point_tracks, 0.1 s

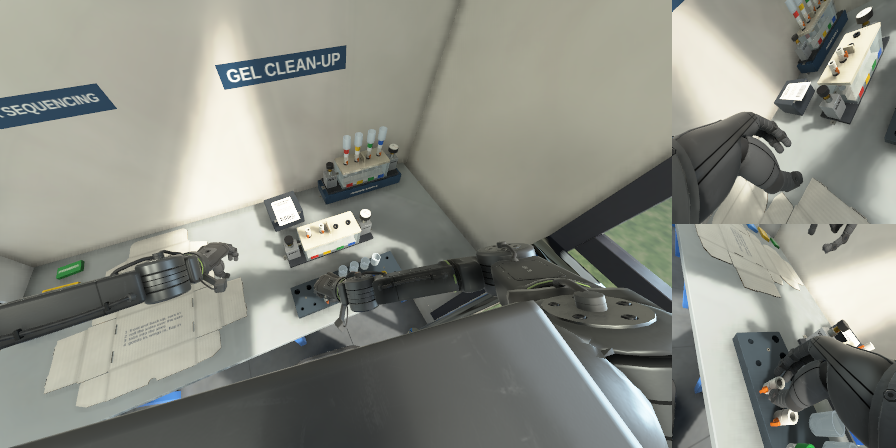R -29 216 671, 0 56 83, -84 -45 31, 17, tips 12 25 105, 20 53 106, 5 54 106, -8 34 55, -18 33 50. L -277 110 585, -1 55 83, -7 83 -55, 34, tips 13 -16 104, 20 -62 105, 5 -62 105, -9 -34 55, -18 -33 50. Base. Head -14 56. Camera 1530, 0 -56 -83
0: (323.4, 281.5, 0.572)
1: (330.3, 298.6, 0.666)
2: (320.2, 291.9, 0.677)
3: (0.012, 0.025, 0.105)
4: (0.020, 0.053, 0.106)
5: (0.005, 0.054, 0.106)
6: (-0.008, 0.034, 0.055)
7: (-0.018, 0.033, 0.050)
10: (207.5, 243.3, 0.485)
11: (225.2, 275.0, 0.570)
12: (232.1, 255.7, 0.600)
13: (0.013, -0.016, 0.104)
14: (0.020, -0.062, 0.105)
15: (0.005, -0.062, 0.105)
16: (-0.009, -0.034, 0.055)
17: (-0.018, -0.033, 0.050)
base: (0.000, 0.000, 0.000)
head: (-0.244, 0.978)

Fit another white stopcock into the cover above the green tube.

0: (323.6, 282.2, 0.575)
1: (329.0, 298.2, 0.671)
2: (321.7, 293.3, 0.679)
3: (0.012, 0.030, 0.105)
4: (0.020, 0.047, 0.106)
5: (0.005, 0.048, 0.106)
6: (-0.008, 0.034, 0.054)
7: (-0.017, 0.033, 0.050)
15: (0.004, -0.062, 0.105)
